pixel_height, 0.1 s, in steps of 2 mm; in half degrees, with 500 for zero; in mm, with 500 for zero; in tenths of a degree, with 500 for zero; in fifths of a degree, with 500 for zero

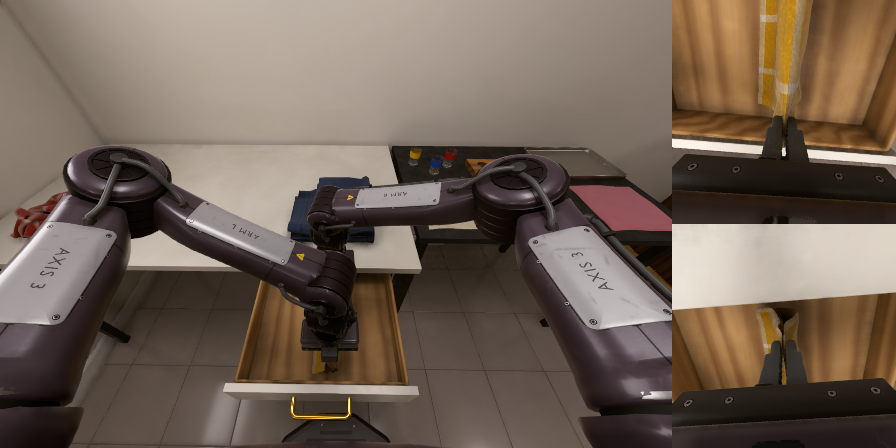R -11 596 349, 0 100 0, 100 0 0, 5. L -12 596 174, 0 100 0, 100 0 -1, 4. Base. Head 0 46. Camera 1405, 0 72 69, 100 0 0

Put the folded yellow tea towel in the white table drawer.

R336281404500500500501 L336350404500500500501 B500500500 E500501
